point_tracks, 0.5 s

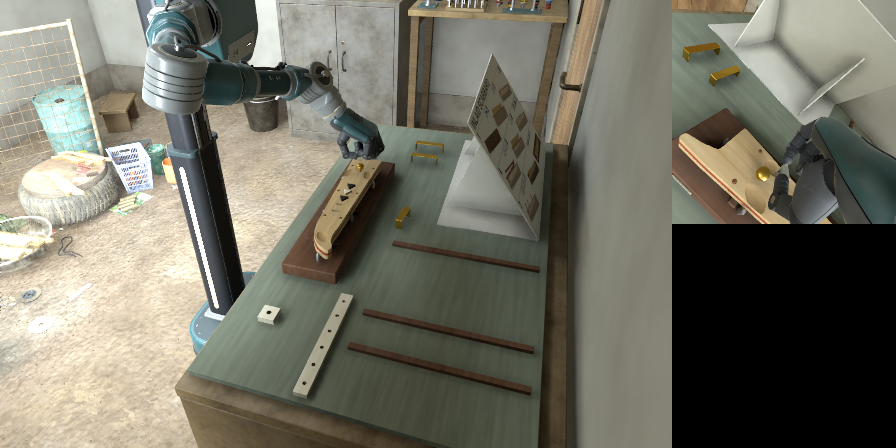R 60 -146 1206, 3 80 60, 99 4 -11, 5, tips 18 32 106, 19 61 108, 7 44 68, -10 41 61, -21 40 55. Base. Camera 700, -4 -81 -59
0: (360.3, 112.7, 1.135)
1: (355.3, 160.2, 1.208)
2: (365.9, 160.5, 1.205)
3: (0.018, 0.032, 0.106)
4: (0.019, 0.061, 0.108)
5: (0.007, 0.044, 0.068)
6: (-0.010, 0.041, 0.061)
7: (-0.021, 0.040, 0.055)
base: (0.000, 0.000, 0.000)

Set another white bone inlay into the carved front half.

0: (340.2, 142.0, 1.049)
1: (336.7, 192.0, 1.119)
2: (346.8, 191.0, 1.121)
3: (0.018, 0.034, 0.105)
4: (0.019, 0.058, 0.107)
5: (0.007, 0.044, 0.069)
6: (-0.010, 0.041, 0.062)
